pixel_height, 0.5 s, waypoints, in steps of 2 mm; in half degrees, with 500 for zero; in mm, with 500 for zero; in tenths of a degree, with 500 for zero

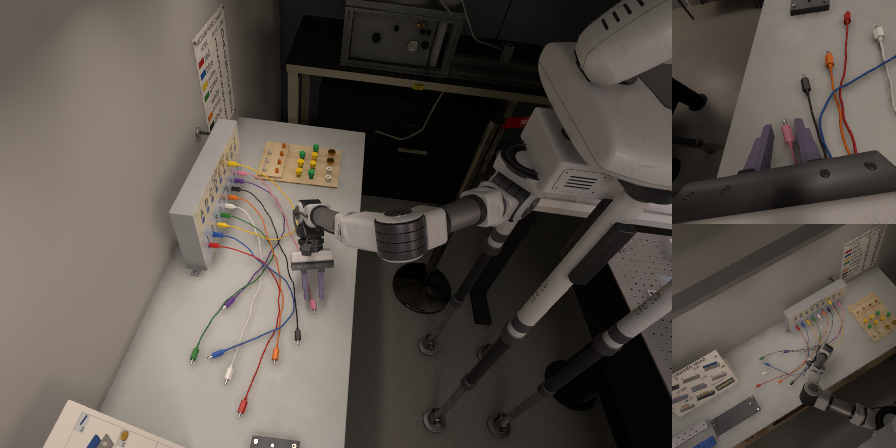R 19 912 568, 11 70 -70, -99 0 -15, 30. Base. Camera 1760, 6 74 67, 100 -9 0

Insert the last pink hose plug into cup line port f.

R312299409 B500500500
